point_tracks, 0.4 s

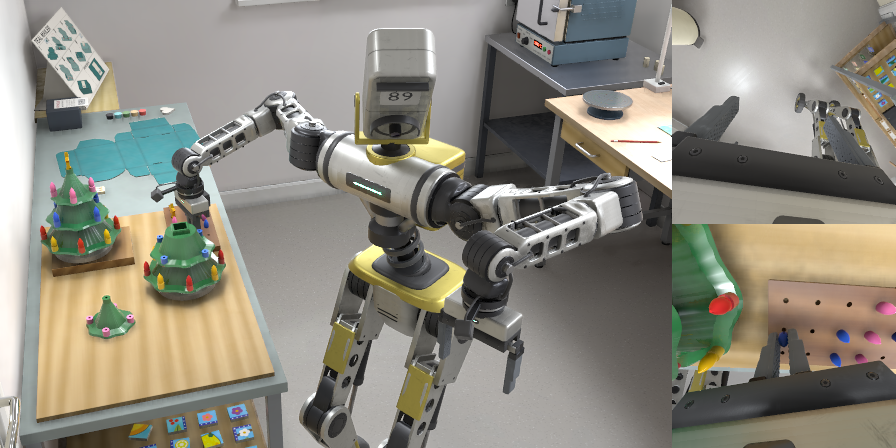R -366 27 2066, 0 86 51, -54 -43 72, 12. L 221 226 1255, 0 86 51, -74 -34 58, 110. Base. Camera 1942, 0 -86 -51
0: (189.7, 193.0, 2.005)
1: (196.6, 236.3, 2.055)
2: (191.5, 230.9, 2.078)
10: (482.4, 304.7, 1.194)
11: (441.3, 348.1, 1.293)
12: (510.8, 385.1, 1.218)
base: (0.000, 0.000, 0.000)

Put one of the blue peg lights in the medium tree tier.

0: (185.2, 162.9, 1.951)
1: (191.3, 207.1, 2.006)
2: (188.0, 203.9, 2.020)
10: (482.5, 304.8, 1.194)
11: (441.5, 348.2, 1.293)
12: (511.0, 385.2, 1.218)
